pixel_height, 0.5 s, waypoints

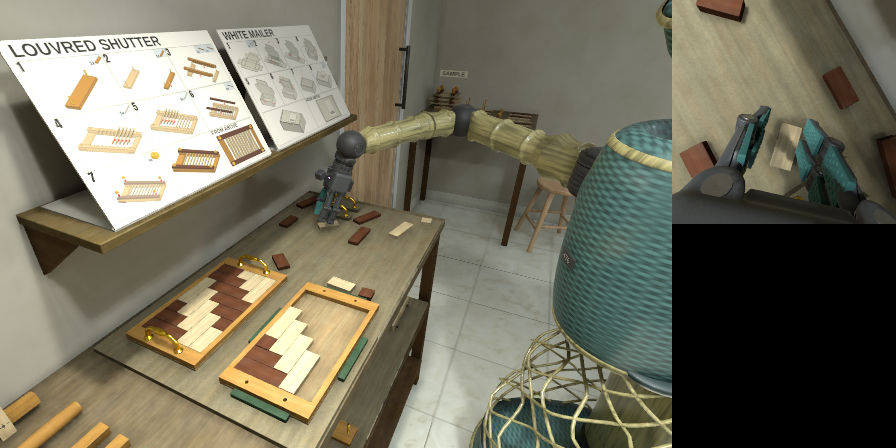R -34 565 1121, -34 93 -11, -32 0 95, 45. Camera 634, 0 47 88, 100 0 0

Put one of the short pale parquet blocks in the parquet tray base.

R324213059500503502500
